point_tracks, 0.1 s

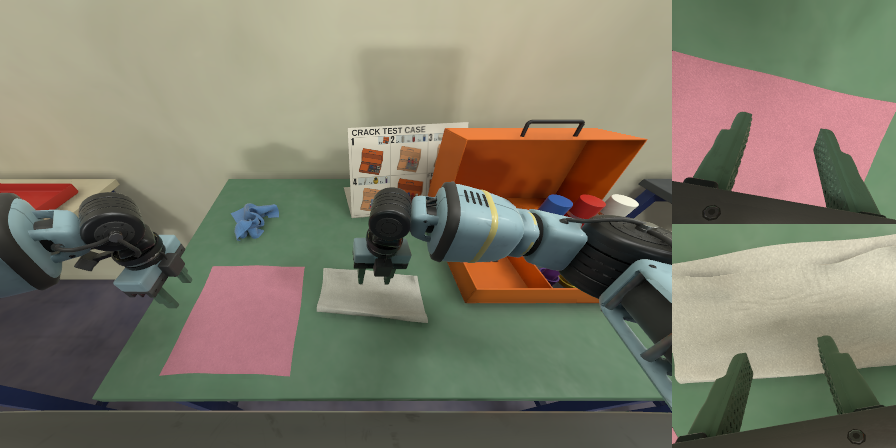R 91 130 536, -2 71 70, 100 1 1, 51. L -344 145 489, 0 72 70, 1 -70 72, 49. Base. Head 0 44. Camera 548, 0 -72 -70
0: (381.1, 245.3, 0.451)
1: (358.0, 277.3, 0.535)
2: (387.8, 277.6, 0.536)
10: (145.4, 255.6, 0.406)
11: (185.3, 275.7, 0.514)
12: (169.0, 304.7, 0.464)
base: (0.000, 0.000, 0.000)
head: (0.001, 0.769)

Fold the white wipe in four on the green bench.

0: (380.8, 246.9, 0.455)
1: (357.8, 278.5, 0.538)
2: (387.4, 278.7, 0.540)
10: (145.5, 255.5, 0.406)
11: (185.3, 275.6, 0.514)
12: (169.0, 304.6, 0.464)
head: (0.001, 0.770)
